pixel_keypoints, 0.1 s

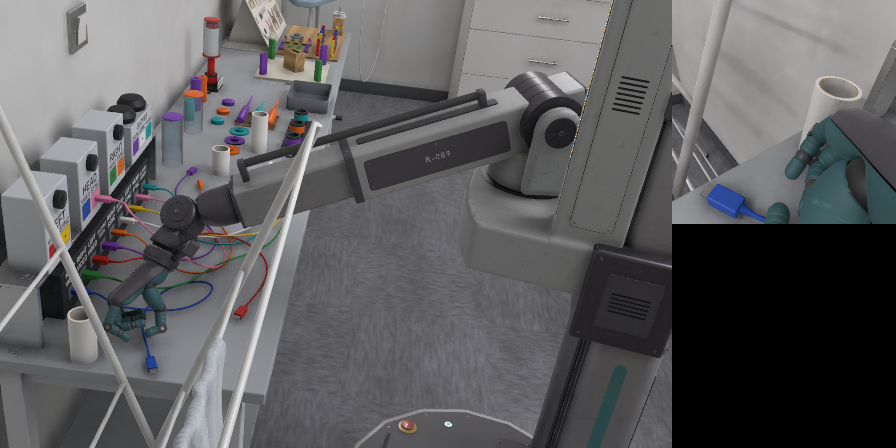R -339 202 1332, 13 99 4, -89 14 -43, 8, tips 18 28 104, 18 67 105, 6 36 87, -9 31 78, -18 32 70. Base. Camera 874, 10 -87 -48

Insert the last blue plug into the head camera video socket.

R295573499311674498298678500t500499499i500500500m499500500r500500499l501500500
